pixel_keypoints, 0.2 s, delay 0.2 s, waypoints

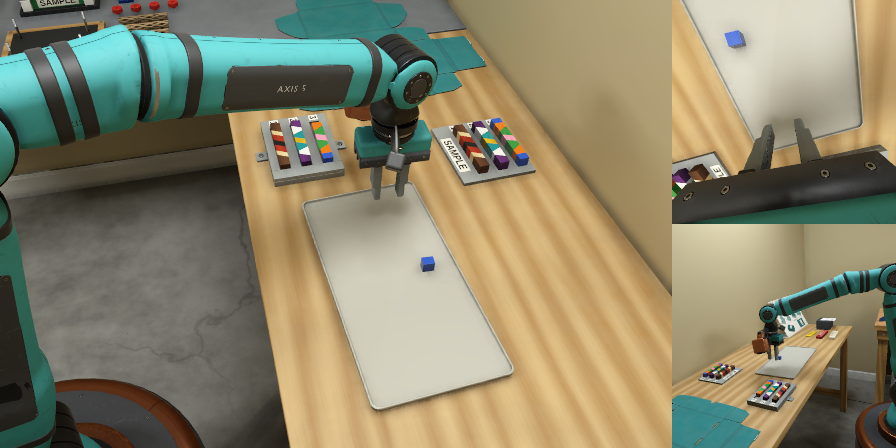R 86 -58 999, -1 68 73, -98 13 -13, 29. Camera 758, 0 -69 -73

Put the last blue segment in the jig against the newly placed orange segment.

R596438436603519441572524442
